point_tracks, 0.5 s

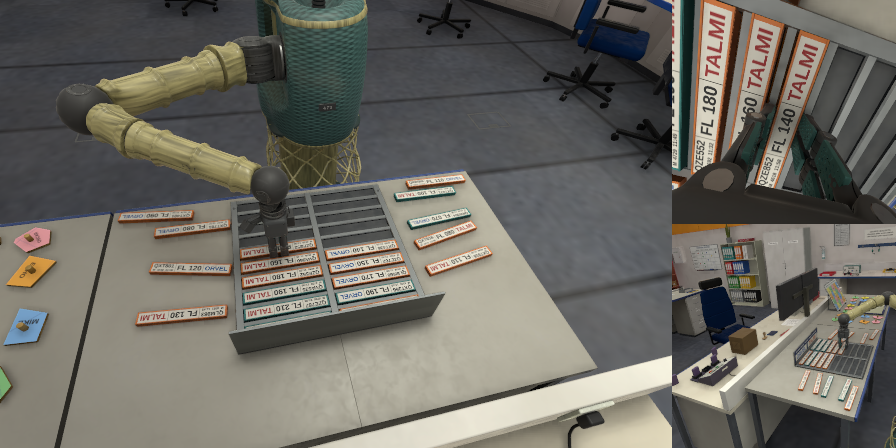R -159 61 962, -5 64 77, -22 -76 62, 34. Base. Camera 817, 5 -64 -77
0: (273.4, 216.5, 0.870)
1: (278.4, 252.8, 0.946)
2: (276.1, 237.4, 0.979)
base: (0.000, 0.000, 0.000)

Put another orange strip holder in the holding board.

0: (271.9, 213.2, 0.858)
1: (277.0, 250.3, 0.933)
2: (274.8, 234.8, 0.966)
